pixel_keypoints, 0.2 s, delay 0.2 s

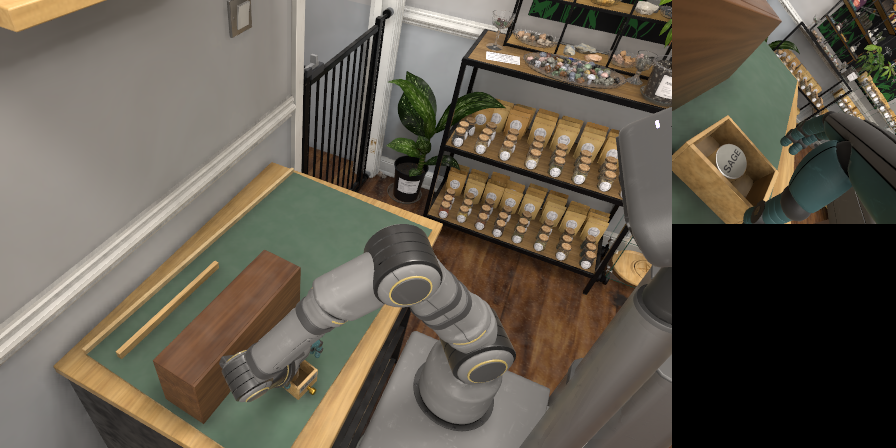R -69 282 962, 9 64 76, 59 -65 48, 70, tips 13 -2 104, 18 80 106, 3 81 105. Base. Camera 939, 7 -73 -68

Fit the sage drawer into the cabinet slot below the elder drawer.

R456686528449755524480699525t500500500i500500500m500500500 B500500500
